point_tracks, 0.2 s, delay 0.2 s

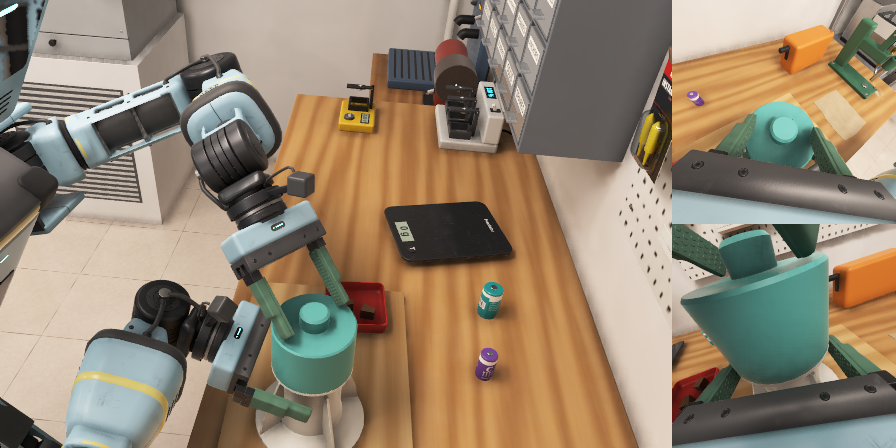R -31 193 770, 93 36 4, -20 61 -77, 110. L -28 103 704, 47 88 -3, -74 38 -55, 74. Base. Camera 729, 5 -79 -61
0: (223.9, 339.4, 0.765)
1: (321.8, 334.4, 0.820)
2: (298.8, 415.0, 0.720)
10: (263.7, 220.9, 0.708)
11: (279.5, 329.2, 0.678)
12: (340.7, 292.5, 0.730)
base: (0.000, 0.000, 0.000)

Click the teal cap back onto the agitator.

0: (211.6, 335.1, 0.765)
1: (310.4, 330.4, 0.820)
2: (285.6, 410.4, 0.720)
10: (258.2, 211.0, 0.708)
11: (271.8, 320.0, 0.677)
12: (337.5, 281.5, 0.732)
